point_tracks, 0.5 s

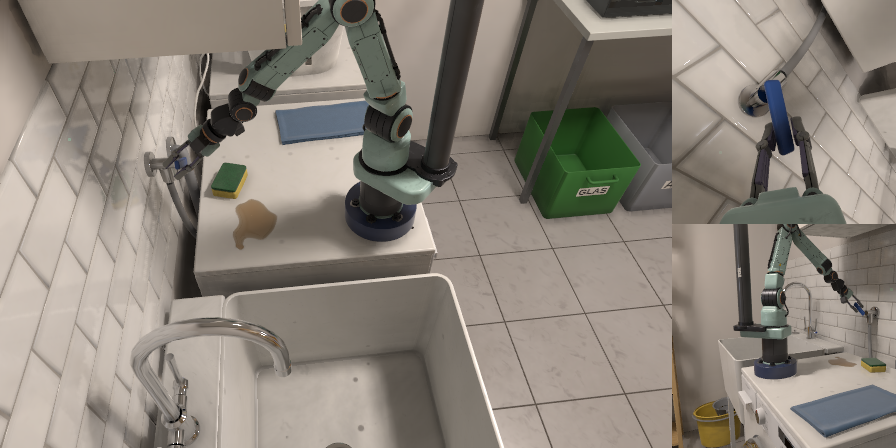R -316 -113 995, -74 50 46, 65 72 25, 19. Camera 1215, 0 -65 -76
0: (213.3, 130.2, 0.940)
1: (168.1, 158.2, 0.990)
2: (182.6, 173.1, 1.000)

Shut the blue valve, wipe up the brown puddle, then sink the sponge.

0: (216.3, 146.4, 0.958)
1: (171.5, 176.9, 1.002)
2: (186.1, 184.4, 1.024)
